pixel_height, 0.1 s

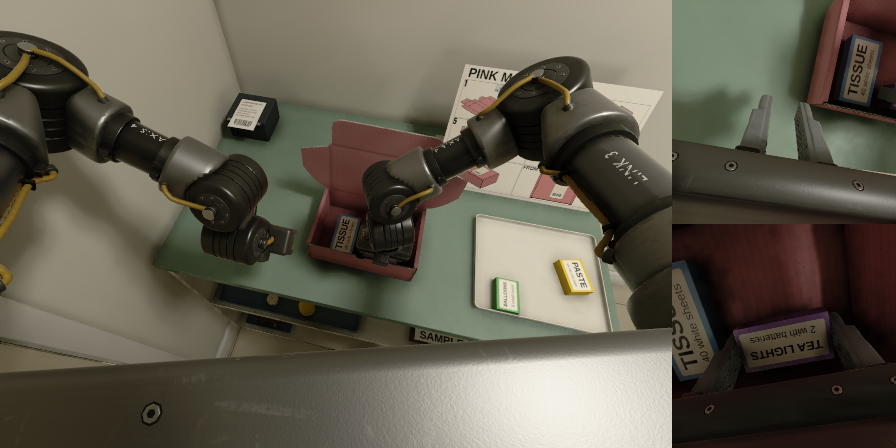R 107 698 319, 6 97 22, 97 0 -26, 81. L -120 599 313, 12 88 47, 97 0 -25, 24. Base. Camera 729, 0 87 49, 100 0 0

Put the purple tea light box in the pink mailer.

R379254019500500500515 L278234130 B500500500
